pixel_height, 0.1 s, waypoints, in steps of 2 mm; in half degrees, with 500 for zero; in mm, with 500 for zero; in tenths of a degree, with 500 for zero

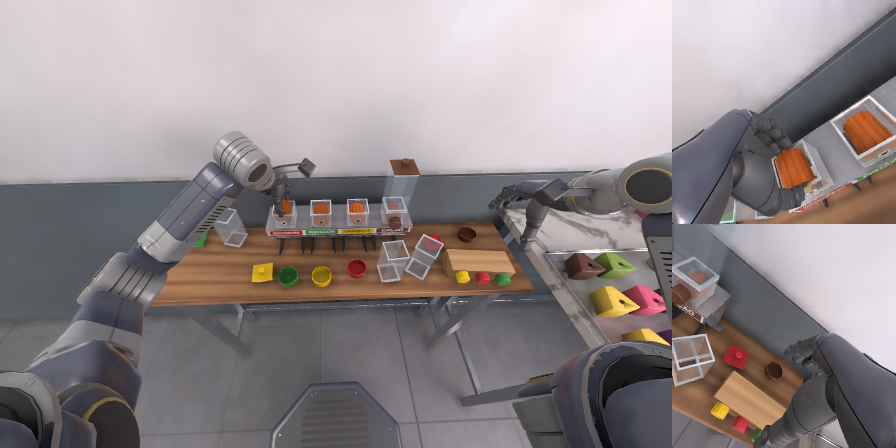R 370 375 325, 0 100 0, -4 0 100, 96, tips 15 -12 123, 21 106 124, 4 106 125, -13 107 122, -28 104 102. L -142 428 442, 0 100 -2, 4 -2 -100, 46, tips 15 -15 125, 23 -76 125, 6 -75 125, -10 -42 56, -22 -42 51. Base. Camera 1420, 0 76 65, 100 0 0

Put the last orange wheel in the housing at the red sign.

R508223522500500500500 L281201499500500500510t500504500i500495500m500493501r500502502l501502503 B500500500
